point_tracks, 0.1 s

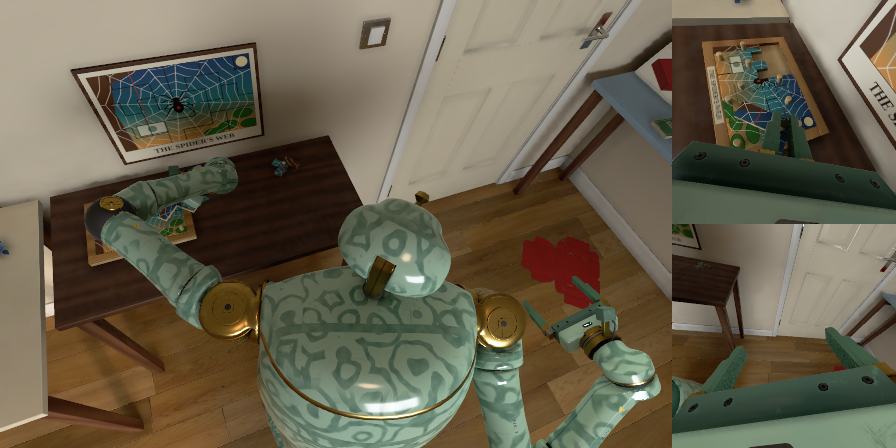R 488 159 877, -22 -55 81, 87 -48 -8, 110. L -459 -78 1102, -81 22 55, 13 -84 52, 11. Base. Camera 1035, 9 -51 -85
0: (592.1, 335.3, 0.780)
1: (525.4, 307.1, 0.882)
2: (578.4, 280.3, 0.872)
10: (198.8, 183.9, 1.036)
11: (174.7, 191.2, 1.110)
12: (171.0, 200.0, 1.094)
base: (0.000, 0.000, 0.000)

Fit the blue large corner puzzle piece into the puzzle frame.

0: (592.0, 335.4, 0.780)
1: (525.3, 307.2, 0.882)
2: (578.4, 280.4, 0.871)
10: (179.2, 188.5, 1.024)
11: (159.6, 191.2, 1.105)
12: (155.4, 196.5, 1.095)
